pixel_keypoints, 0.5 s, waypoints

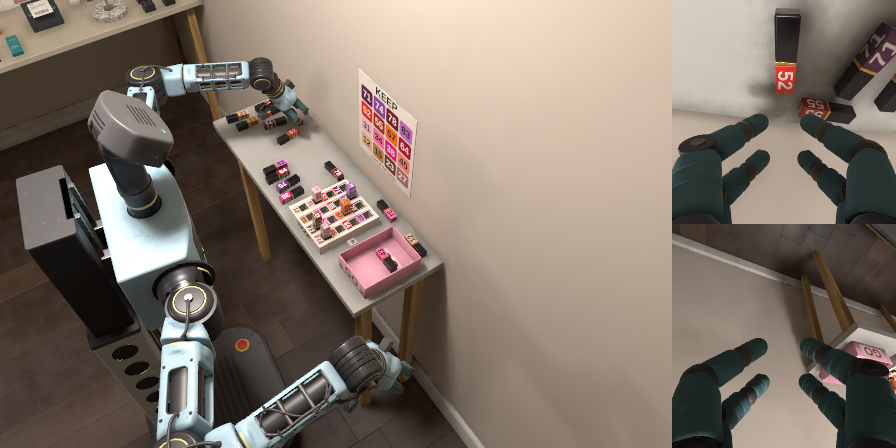R 101 278 1106, 32 25 91, -80 -45 40, 27, tips 19 -22 131, 19 21 131, -19 21 131, -19 -21 131. L -120 -340 1746, 38 31 87, -66 -57 49, 26, tips 19 21 131, 19 -21 131, -19 -21 131, -19 21 131. Base. Camera 1228, -4 -62 -78

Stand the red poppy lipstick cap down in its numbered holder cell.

R535709500562722499540701501t500500500i500500500m500500500r500500500 L444326526457349523465358526t500501500i500501500m500500500r500500500 B500500500
